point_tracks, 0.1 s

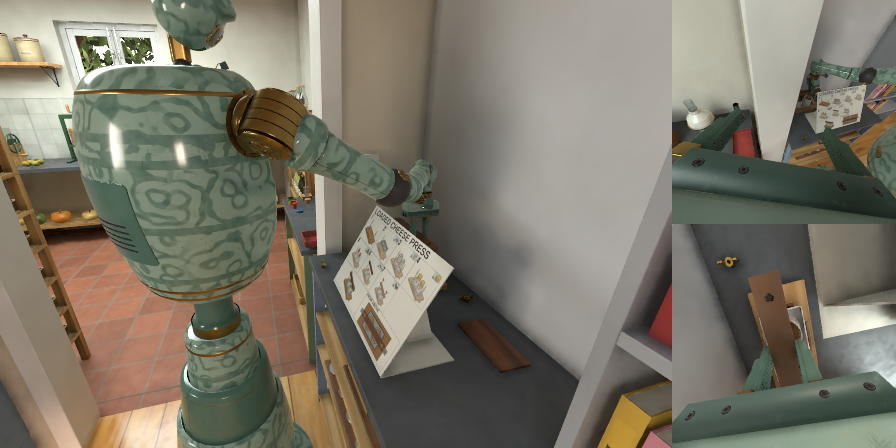R 278 42 1043, 4 96 29, -97 11 -24, 31. L -325 -444 1162, 89 45 6, -17 46 -87, 110. Base. Camera 593, -1 -93 -38
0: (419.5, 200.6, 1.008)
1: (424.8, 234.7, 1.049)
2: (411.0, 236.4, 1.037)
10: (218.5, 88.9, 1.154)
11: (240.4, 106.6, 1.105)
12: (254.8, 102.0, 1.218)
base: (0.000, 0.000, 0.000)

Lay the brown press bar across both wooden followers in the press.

0: (419.5, 200.7, 1.009)
1: (420.7, 235.3, 1.046)
2: (415.3, 236.0, 1.041)
10: (218.5, 88.9, 1.154)
11: (240.3, 106.6, 1.105)
12: (254.8, 102.0, 1.218)
